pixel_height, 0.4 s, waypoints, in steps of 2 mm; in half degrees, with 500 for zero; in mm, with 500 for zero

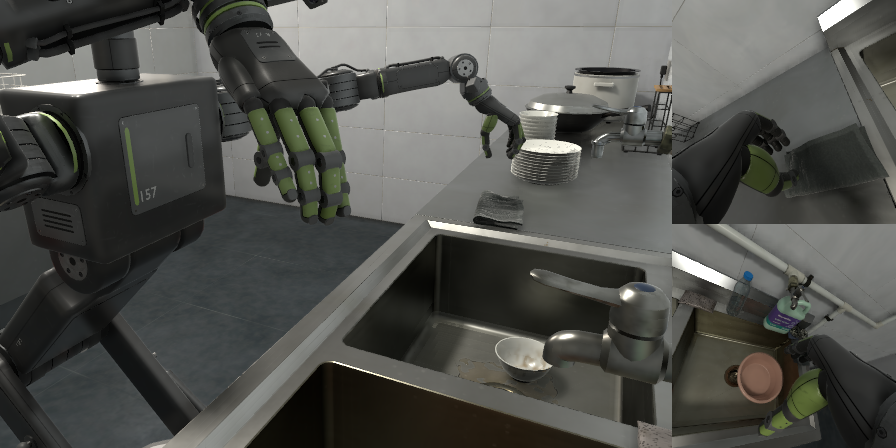R -37 140 460, 0 100 0, 61 0 -79, 96, tips 15 -12 123, 21 106 124, 4 106 125, -13 107 122, -28 104 102. L 394 301 1271, 0 100 1, -99 0 13, 36, tips 15 -22 124, 21 -72 125, 4 -72 125, -13 -73 122, -27 -75 109. Camera 1248, 0 35 94, 100 1 0

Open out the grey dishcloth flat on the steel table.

R295187554 L516210418497524493501t500500500i500501500m500501500r500500500l500500500
